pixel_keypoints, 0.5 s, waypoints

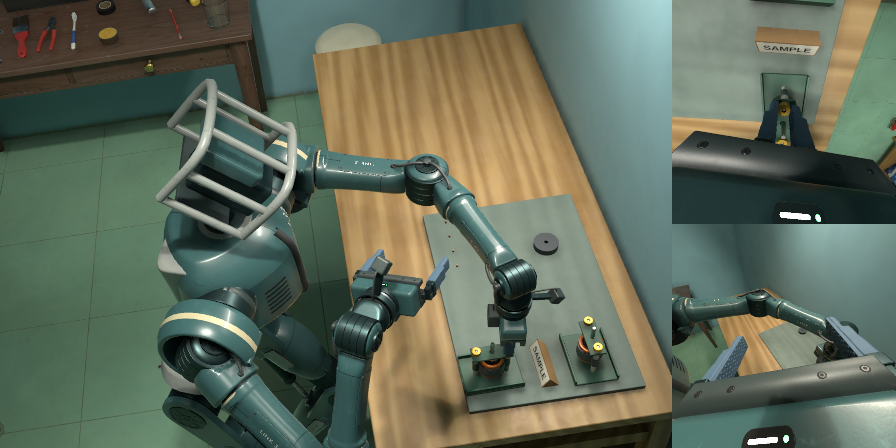R 128 64 1536, 45 -51 73, 87 9 -48, 110. L 342 236 1779, 8 65 75, -5 76 -65, 17. Base. Camera 1635, -10 -66 -75

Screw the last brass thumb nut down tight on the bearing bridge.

R544614500 L674623500664681504676671495 B500500500
